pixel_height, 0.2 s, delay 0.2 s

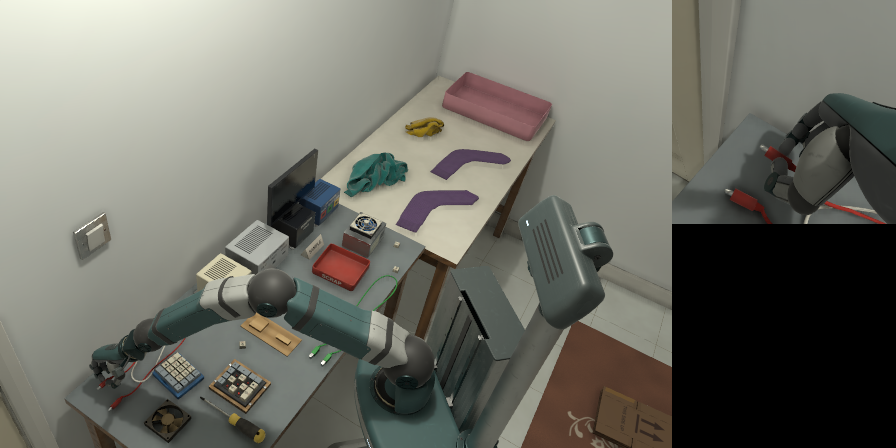R -442 1339 805, -12 95 -28, -85 4 52, 1, tips 18 34 107, 18 55 109, 6 45 63. Base. Camera 1388, 7 68 73, 99 -10 0

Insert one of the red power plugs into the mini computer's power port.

R120351116497513497499t500505497i501493496m500500500 B500500500
